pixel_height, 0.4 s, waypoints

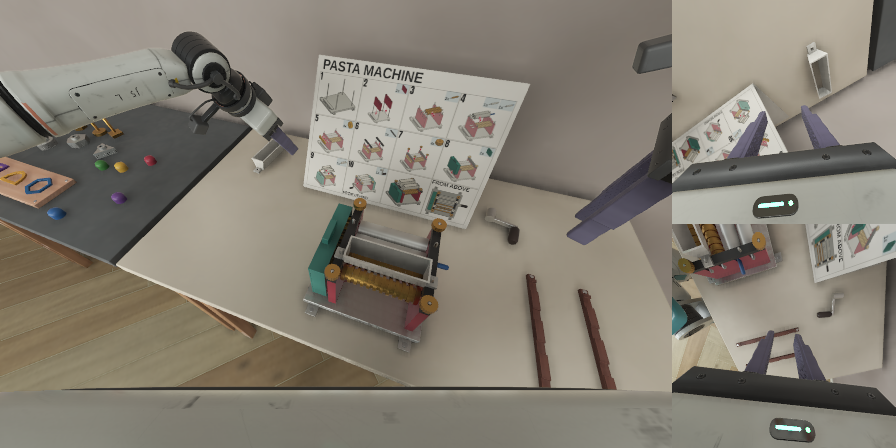R 359 275 206, 0 100 0, 69 0 73, 37. L -135 356 530, 24 83 50, -72 -19 67, 64. Base. Head 0 53. Camera 493, 0 80 60, 100 0 0

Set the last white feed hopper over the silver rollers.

R586223218 L267132098508472471500 B500500500 E500500
